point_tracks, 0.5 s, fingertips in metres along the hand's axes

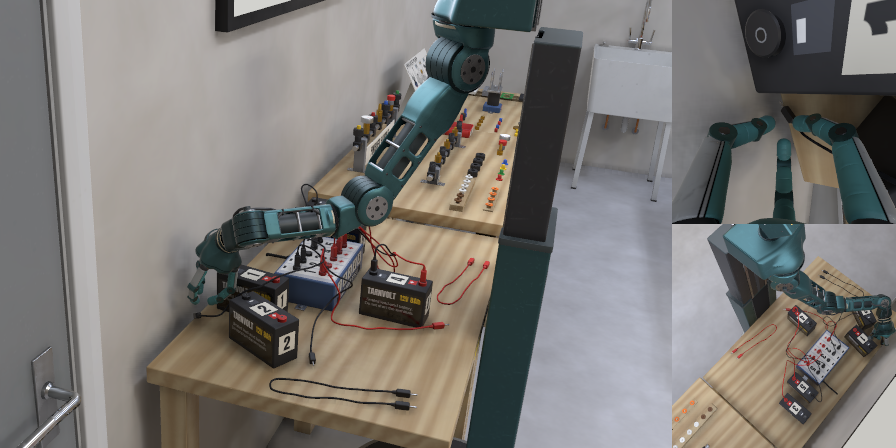R -290 155 1690, -39 81 44, 43 59 -69, 25, tips 0 -21 153, 18 11 153, -18 10 153. Base. Camera 888, 6 -92 -39
0: (219.7, 250.5, 1.637)
1: (198.6, 287.4, 1.706)
2: (205.0, 300.9, 1.675)
3 thumb: (0.000, -0.021, 0.153)
4 index: (0.018, 0.011, 0.153)
5 middle: (-0.018, 0.010, 0.153)
base: (0.000, 0.000, 0.000)

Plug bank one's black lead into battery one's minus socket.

0: (217.0, 256.8, 1.641)
1: (196.3, 292.4, 1.712)
2: (202.2, 306.3, 1.681)
5 middle: (-0.018, 0.011, 0.153)
